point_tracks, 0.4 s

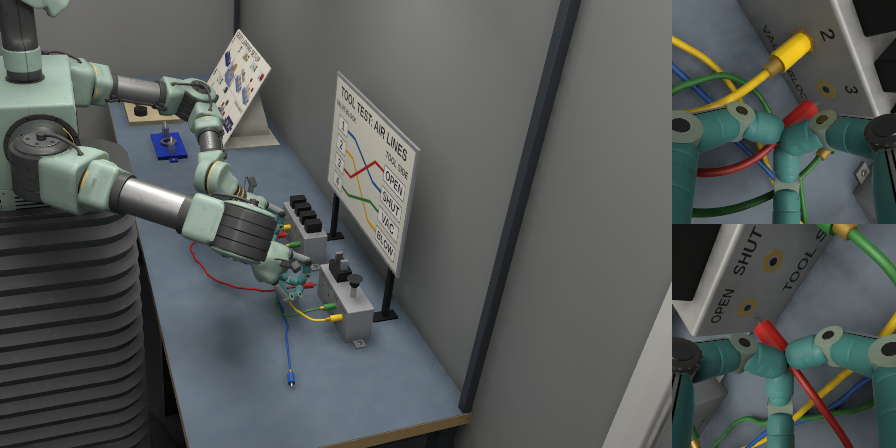R -77 138 1541, 57 52 63, -73 68 9, 3, tips 0 -7 129, 11 4 132, -10 2 133. L -150 30 1709, 54 57 62, 76 -64 -7, 2, tips 0 6 128, 10 -3 133, -10 -3 133. Base. Camera 974, 9 -85 -52
0: (266.1, 258.6, 1.466)
1: (304.1, 281.6, 1.540)
2: (296.7, 288.5, 1.542)
3: (0.000, -0.007, 0.129)
4: (0.011, 0.004, 0.132)
5: (-0.010, 0.002, 0.133)
10: (244.2, 206.8, 1.635)
11: (277.8, 232.3, 1.709)
12: (271.0, 238.1, 1.710)
13: (0.000, 0.006, 0.128)
14: (0.010, -0.003, 0.133)
15: (-0.010, -0.003, 0.133)
base: (0.000, 0.000, 0.000)

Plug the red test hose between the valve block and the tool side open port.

0: (273.6, 260.5, 1.473)
1: (310.3, 282.6, 1.550)
2: (304.0, 288.8, 1.551)
3: (0.000, -0.005, 0.129)
4: (-0.002, 0.000, 0.122)
5: (0.005, -0.003, 0.121)
10: (253.3, 207.2, 1.640)
11: (284.3, 234.0, 1.715)
12: (278.0, 239.0, 1.716)
13: (0.000, -0.002, 0.124)
14: (-0.010, 0.005, 0.117)
15: (0.009, 0.006, 0.117)
